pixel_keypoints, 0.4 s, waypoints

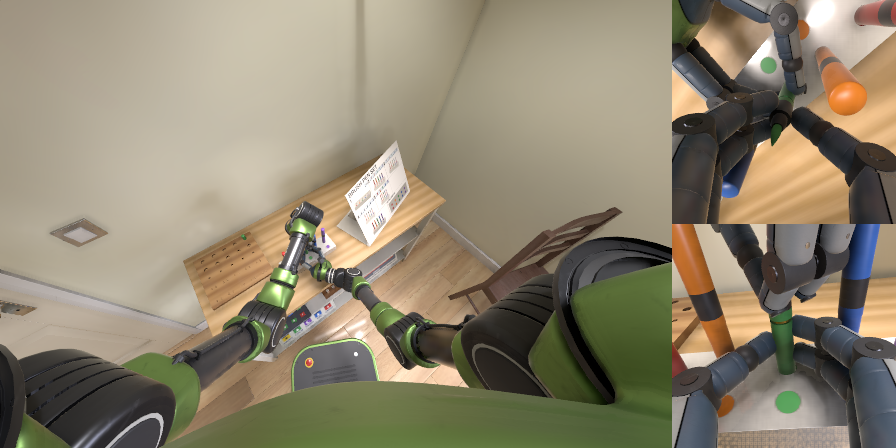R -125 115 965, -59 -62 52, 80 -50 32, 8, tips 0 -13 144, 12 12 146, -12 12 146. L -131 85 929, 11 56 82, -96 -17 24, 9, tips 0 14 145, 12 -13 147, -12 -12 147. Base. Camera 939, 0 -54 -84

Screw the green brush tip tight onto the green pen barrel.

R486568500468540502472537498t500521490i500479490m500479489 L461504505467527501469530502t500495498i500505498m500504498 B500500500
